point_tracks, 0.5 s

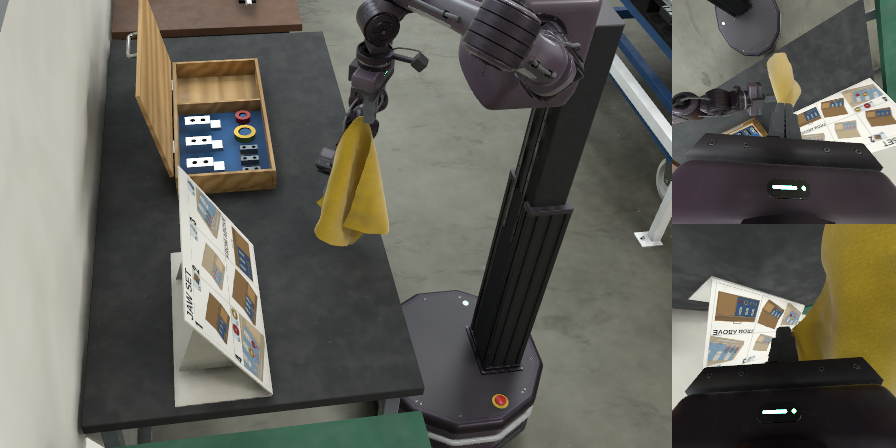R -25 -47 1786, -40 88 -26, 90 33 -28, 0. L 67 -214 1558, -4 72 69, -40 62 -67, 0. Base. Camera 1348, 5 -72 -70
0: (345.1, 157.0, 1.817)
1: (319.9, 200.8, 1.789)
2: (327.8, 203.7, 1.783)
10: (373.2, 62.7, 1.474)
11: (366.7, 117.6, 1.551)
12: (370.6, 112.1, 1.565)
base: (0.000, 0.000, 0.000)

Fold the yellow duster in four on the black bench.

0: (345.0, 157.0, 1.817)
1: (319.8, 200.8, 1.789)
2: (327.7, 203.7, 1.783)
10: (373.2, 62.7, 1.474)
11: (366.8, 117.5, 1.551)
12: (370.6, 112.2, 1.564)
